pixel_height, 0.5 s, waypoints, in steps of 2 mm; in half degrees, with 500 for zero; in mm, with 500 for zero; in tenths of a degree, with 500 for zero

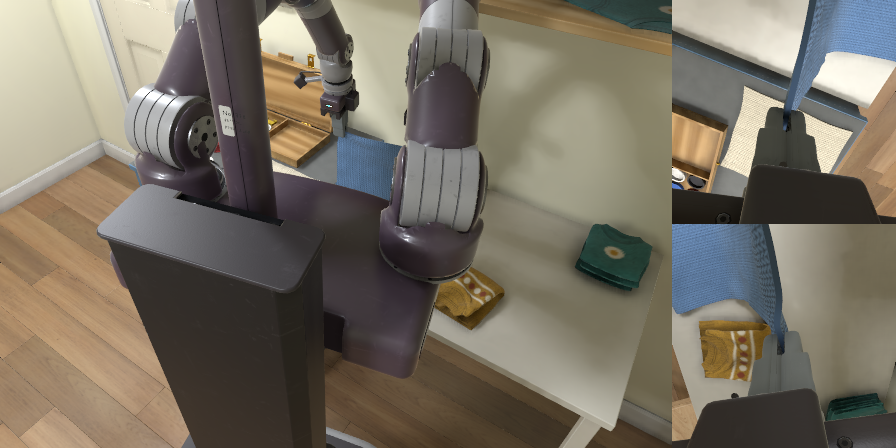R 203 671 965, 7 99 14, 43 -16 89, 3. L 13 671 1059, 6 99 14, -42 15 -89, 4. Base. Camera 1751, 0 68 73, 100 0 0

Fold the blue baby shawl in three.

R426157519495500502497 L346135520495500502503 B500500500
